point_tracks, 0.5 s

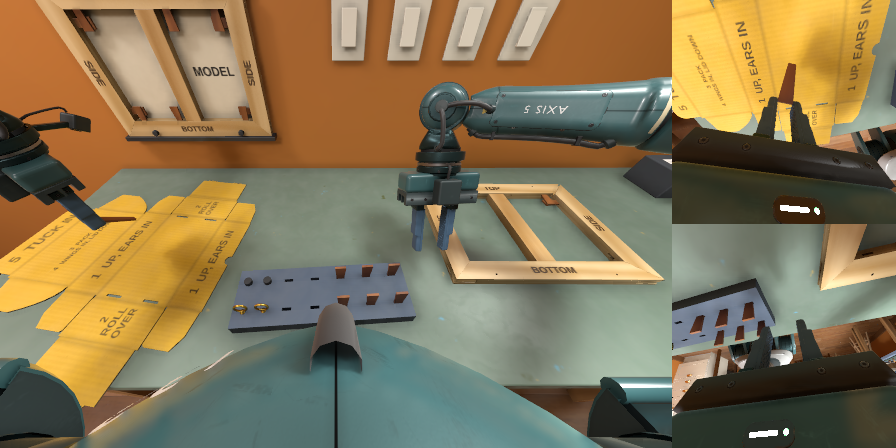R 164 32 391, 3 95 32, 100 -4 2, 34. L -428 -9 390, 0 68 73, 87 36 -34, 19. Base. Head 0 47. Camera 1216, 0 -68 -73
0: (436.6, 171.2, 0.353)
1: (413.5, 242.1, 0.390)
2: (444.3, 240.7, 0.392)
10: (18.0, 155.6, 0.303)
11: (94.9, 221.9, 0.383)
12: (83.8, 213.9, 0.397)
base: (0.000, 0.000, 0.000)
head: (0.000, 0.822)

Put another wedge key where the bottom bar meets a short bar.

0: (351.5, 196.0, 0.356)
1: (338.4, 273.2, 0.349)
2: (372.9, 271.1, 0.351)
10: (17.8, 155.4, 0.302)
11: (92.0, 219.7, 0.387)
12: (86.4, 215.6, 0.393)
